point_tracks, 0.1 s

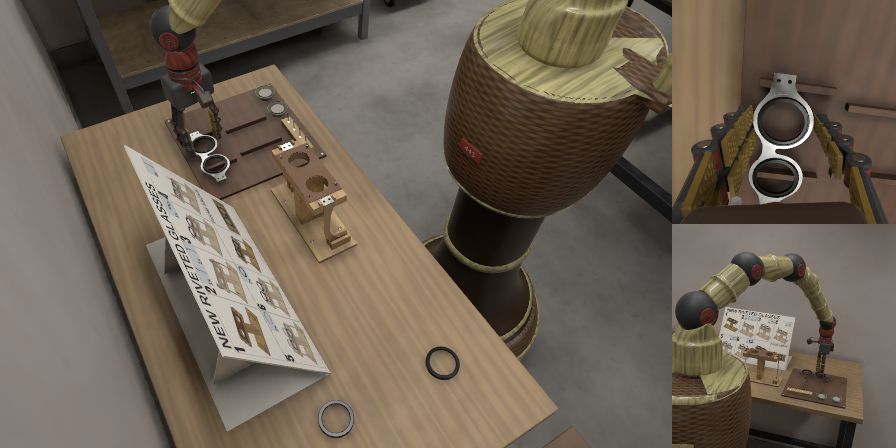R -307 -196 1169, -2 60 80, 76 -51 40, 62. Base. Camera 858, 1 -60 -80
0: (190.1, 95.7, 1.072)
1: (185.3, 145.5, 1.152)
2: (216.4, 129.6, 1.185)
base: (0.000, 0.000, 0.000)

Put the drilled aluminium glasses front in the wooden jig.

0: (189.9, 95.7, 1.073)
1: (193.0, 141.6, 1.161)
2: (209.0, 133.4, 1.177)
